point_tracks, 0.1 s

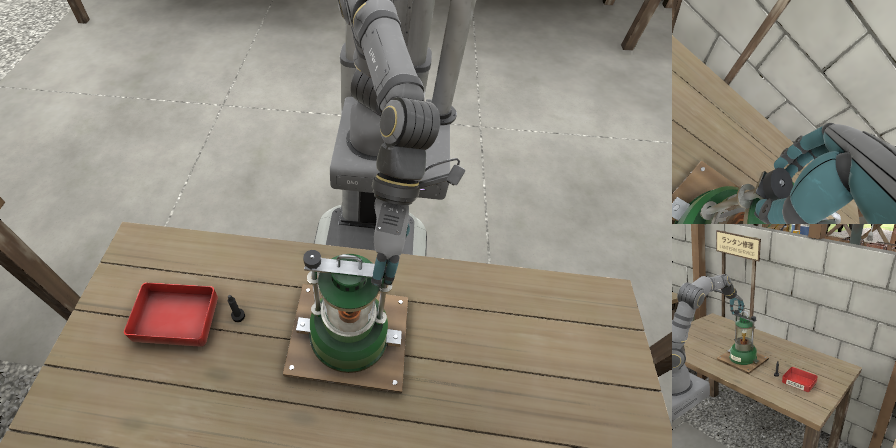R 80 64 675, 1 59 81, -30 77 -56, 32, tips 13 17 104, 18 62 106, 3 62 105. Base. Camera 868, -2 -60 -80
0: (395.1, 217.9, 0.578)
1: (391.5, 251.0, 0.690)
2: (383.5, 279.4, 0.661)
3: (0.013, 0.017, 0.104)
4: (0.018, 0.062, 0.106)
5: (0.003, 0.062, 0.105)
base: (0.000, 0.000, 0.000)

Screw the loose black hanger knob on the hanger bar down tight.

0: (394.6, 217.2, 0.577)
1: (381.5, 251.3, 0.688)
2: (393.5, 279.8, 0.657)
5: (0.004, 0.061, 0.105)
